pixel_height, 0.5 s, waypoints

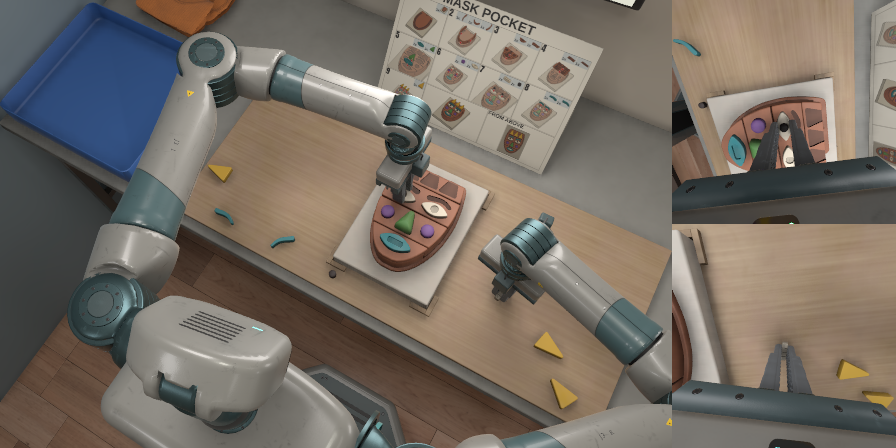R 239 1233 371, 0 100 0, 71 0 -70, 10. L 46 1149 563, 0 100 0, 52 0 85, 21. Base. Camera 1264, -7 92 39, 100 8 0

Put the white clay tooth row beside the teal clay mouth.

R501288045500497500497 L399187131500504500500 B500500500
